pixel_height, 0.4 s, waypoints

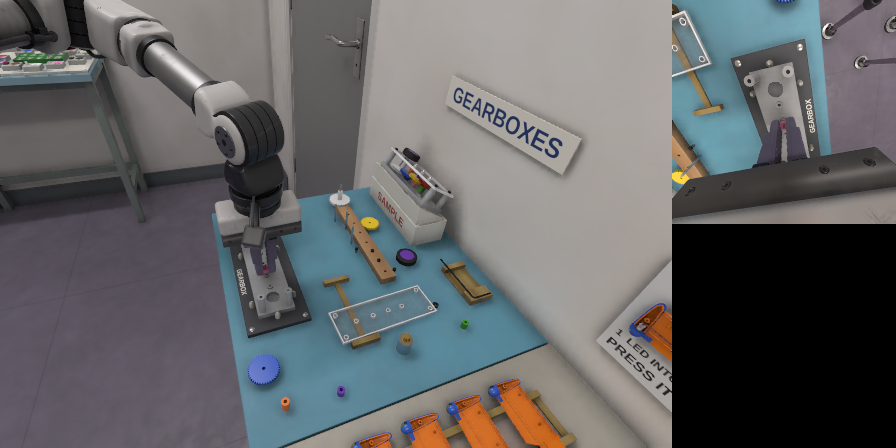R -93 401 384, 0 100 0, -93 0 -36, 9. Base. Camera 444, 3 63 78, 100 -5 0

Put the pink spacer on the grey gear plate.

R265265039500500500497
